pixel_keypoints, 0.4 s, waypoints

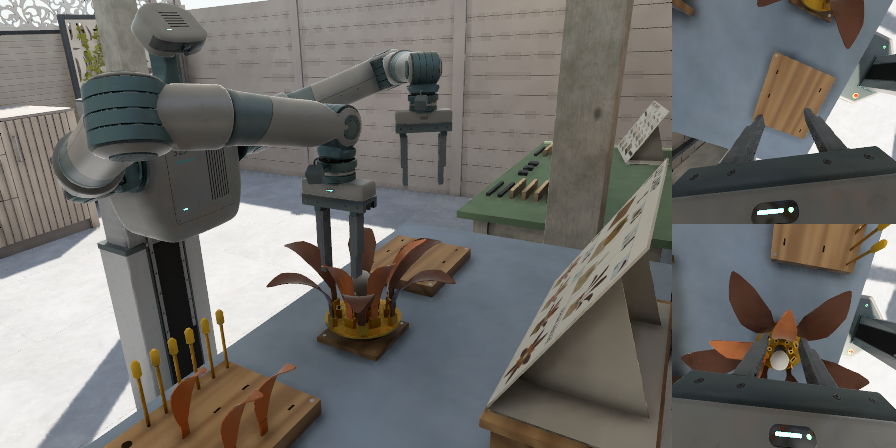R 10 79 932, 4 95 32, -83 -14 54, 54. L 211 -109 1226, 6 94 34, -100 3 8, 73. Base. Camera 578, -5 -94 -34

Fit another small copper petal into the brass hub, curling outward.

R485412409510516424468514404 L585359500566433500604431500 B500500500
